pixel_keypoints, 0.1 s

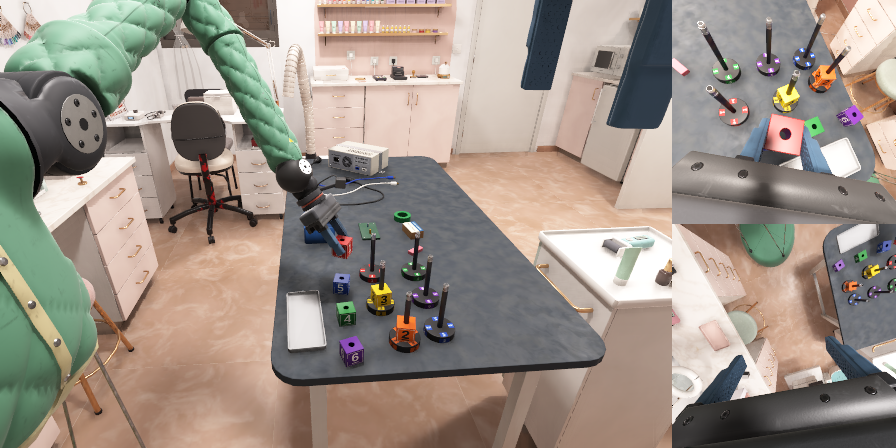R 150 -86 237, 0 88 47, 6 -47 88, 110. L 17 52 940, 56 81 16, -39 43 -82, 40. Camera 642, -1 -88 -47

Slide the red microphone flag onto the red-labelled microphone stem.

R813063499 L490452516513518523519506509
